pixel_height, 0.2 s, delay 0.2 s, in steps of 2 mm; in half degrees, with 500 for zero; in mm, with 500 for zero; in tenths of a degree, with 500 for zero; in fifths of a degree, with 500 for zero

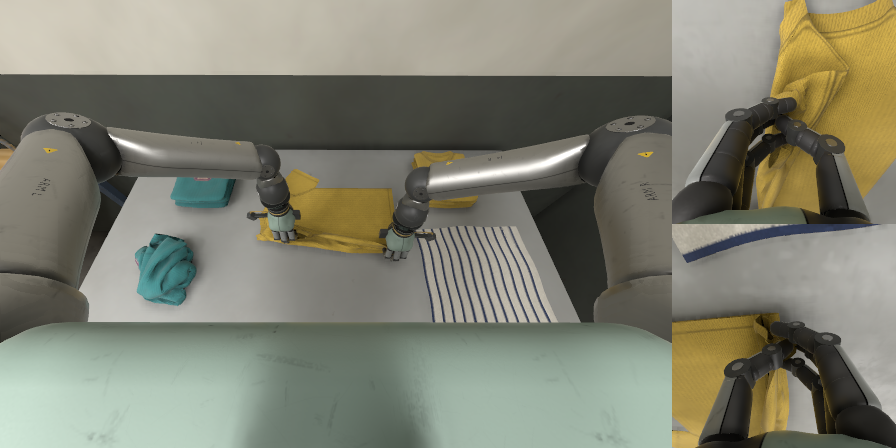R 179 717 310, 0 100 0, -3 0 -100, 0, tips 0 1 140, 23 -5 142, 0 15 149, -23 -4 142. L -156 706 366, -1 100 -1, 2 1 100, 0, tips 0 -1 140, 23 4 141, 0 -15 148, -23 3 142. Base. Head 0 60. Camera 1550, 0 87 49, 100 0 0

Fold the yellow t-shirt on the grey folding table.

R391249414t500512492i500501499m500478492r500499498 L288231417500500500500t500487492i500500500m500519492r500501499 B500500500 E500499
